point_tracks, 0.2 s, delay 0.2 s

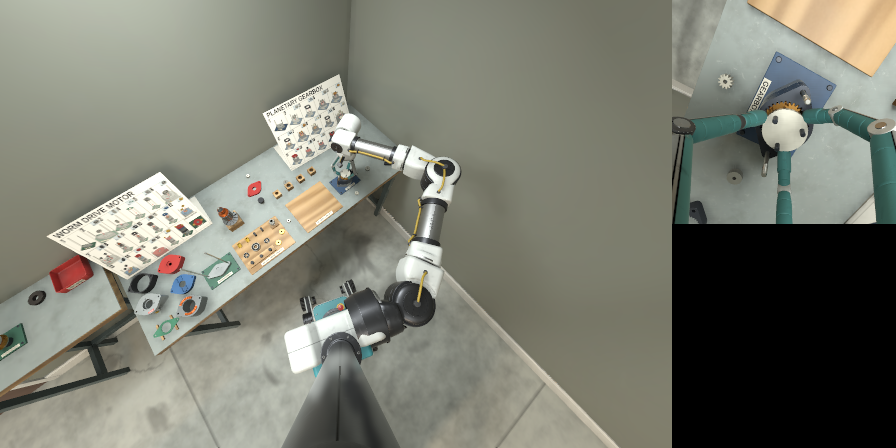R 47 -248 1093, 0 36 93, -61 -74 29, 44, tips 0 -27 199, 24 15 200, -26 15 200. Base. Camera 1013, 0 -36 -93
0: (345.6, 156.6, 0.982)
1: (348.6, 176.7, 1.084)
2: (340.5, 167.9, 1.103)
3: (0.000, -0.027, 0.199)
4: (0.024, 0.015, 0.200)
5: (-0.026, 0.015, 0.200)
base: (0.000, 0.000, 0.000)

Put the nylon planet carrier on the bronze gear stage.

0: (345.4, 157.9, 0.987)
1: (347.7, 176.5, 1.092)
2: (341.5, 169.9, 1.106)
3: (0.000, -0.020, 0.197)
4: (0.012, 0.009, 0.197)
5: (-0.014, 0.009, 0.197)
